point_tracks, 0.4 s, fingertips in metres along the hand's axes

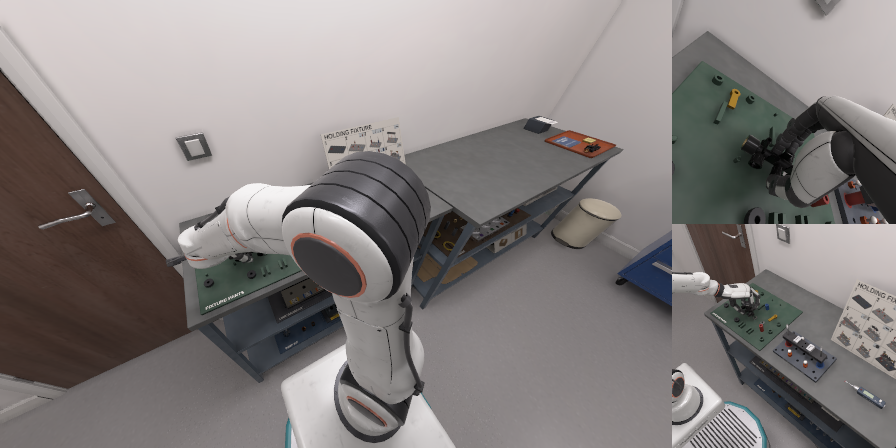R -297 88 763, 11 57 82, -21 -79 57, 36, tips 22 34 177, 34 83 178, 8 99 178, -14 61 80, -31 59 72. Base. Head -28 45. Camera 657, 0 -71 -70
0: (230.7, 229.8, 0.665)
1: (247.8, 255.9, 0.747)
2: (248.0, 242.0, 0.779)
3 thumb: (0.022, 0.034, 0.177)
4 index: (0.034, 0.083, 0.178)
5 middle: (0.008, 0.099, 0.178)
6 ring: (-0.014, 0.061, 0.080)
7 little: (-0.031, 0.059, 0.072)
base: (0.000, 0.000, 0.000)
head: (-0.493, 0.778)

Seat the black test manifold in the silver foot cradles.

0: (226.3, 220.8, 0.640)
1: (244.5, 246.9, 0.726)
2: (244.8, 236.6, 0.749)
3 thumb: (0.023, 0.047, 0.174)
4 index: (0.032, 0.076, 0.176)
5 middle: (0.009, 0.094, 0.176)
7 little: (-0.030, 0.059, 0.073)
head: (-0.492, 0.778)
